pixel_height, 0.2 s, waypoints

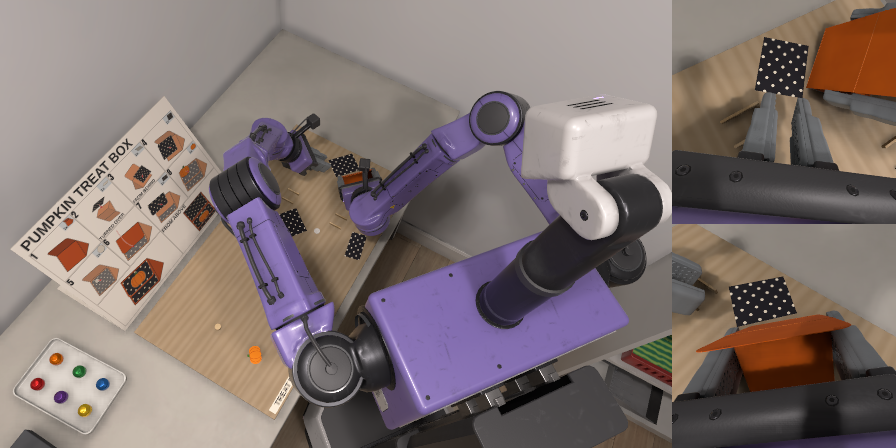R 136 1031 674, -5 57 82, 96 -20 20, 77. L 44 1016 707, 62 74 25, 37 0 -93, 18. Base. Camera 1074, 7 88 46, 100 -8 0

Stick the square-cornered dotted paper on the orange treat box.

R356176041500500499494 L321162057500500500500 B500500500
